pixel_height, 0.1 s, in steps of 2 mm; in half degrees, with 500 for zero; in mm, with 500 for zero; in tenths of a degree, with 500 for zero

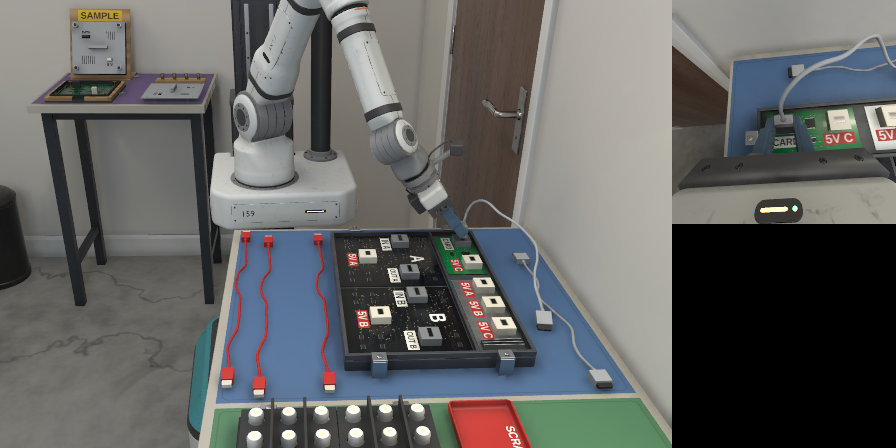R 253 579 1179, 62 78 4, 6 0 -100, 25. Base. Camera 1460, 1 44 90, 100 -2 0

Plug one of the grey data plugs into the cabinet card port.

R457232433500500502476 B500500500
